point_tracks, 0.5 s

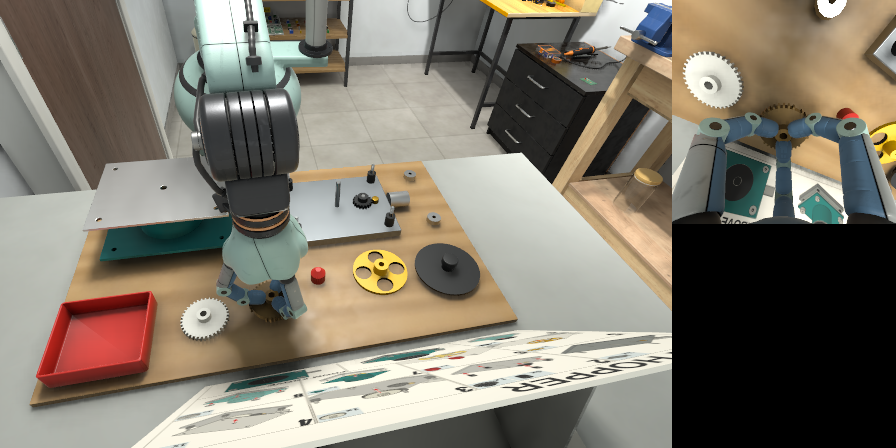R -85 100 503, -4 70 71, 98 -12 18, 13, tips 0 -16 132, 12 7 132, -13 7 132. Base. Camera 470, 5 -70 -71
0: (263.4, 237.1, 0.417)
1: (259.0, 299.8, 0.500)
2: (284.0, 295.9, 0.506)
3: (0.000, -0.016, 0.132)
4: (0.012, 0.007, 0.132)
5: (-0.013, 0.007, 0.132)
base: (0.000, 0.000, 0.000)

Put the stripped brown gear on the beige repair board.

0: (265.0, 250.9, 0.434)
1: (258.2, 310.1, 0.516)
2: (286.6, 305.6, 0.523)
3: (0.000, -0.019, 0.132)
4: (0.016, 0.009, 0.132)
5: (-0.016, 0.009, 0.132)
